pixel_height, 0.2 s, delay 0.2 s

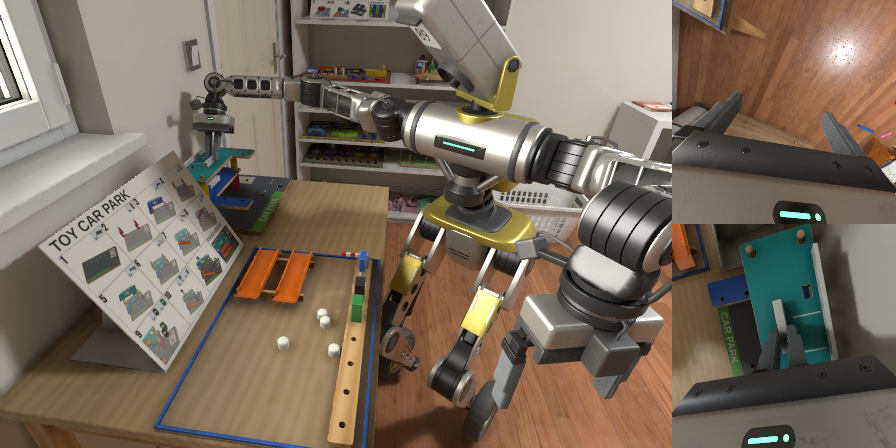R -363 442 1120, -7 89 -45, -99 0 14, 11. L 245 373 278, 0 100 0, 99 0 11, 110. Base. Camera 613, 1 51 86, 100 -2 0

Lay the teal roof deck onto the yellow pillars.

R211155171500500500515 L553388241 B500500500
